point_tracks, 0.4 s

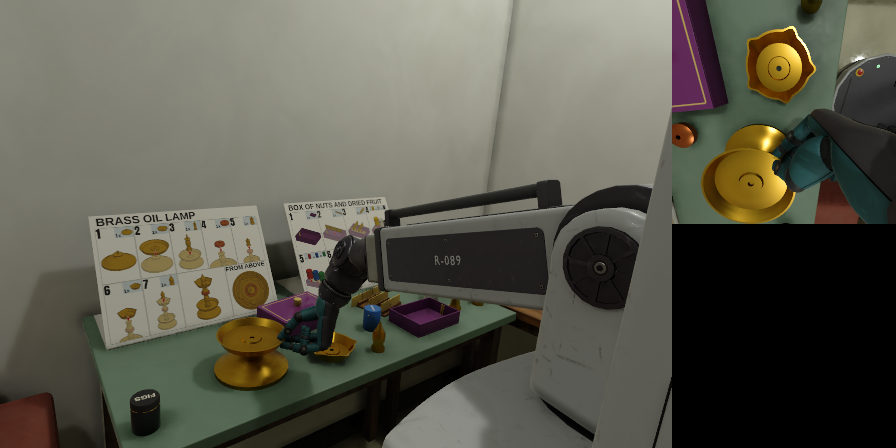R -101 235 831, -92 38 12, 40 90 20, 0, tips 15 39 121, 24 51 120, 6 51 122, -8 29 64, -17 31 56. Base. Camera 493, 6 -97 -22
0: (339.4, 318.0, 0.817)
1: (282.8, 334.9, 0.829)
2: (286.9, 343.2, 0.833)
3: (0.015, 0.039, 0.121)
4: (0.024, 0.051, 0.120)
5: (0.006, 0.051, 0.122)
6: (-0.008, 0.029, 0.064)
7: (-0.017, 0.031, 0.056)
base: (0.000, 0.000, 0.000)

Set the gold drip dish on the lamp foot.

0: (339.1, 321.7, 0.819)
1: (282.8, 339.1, 0.831)
2: (287.0, 347.3, 0.835)
3: (0.017, 0.064, 0.107)
4: (0.022, 0.046, 0.118)
5: (0.005, 0.042, 0.117)
6: (-0.008, 0.029, 0.062)
7: (-0.016, 0.031, 0.057)
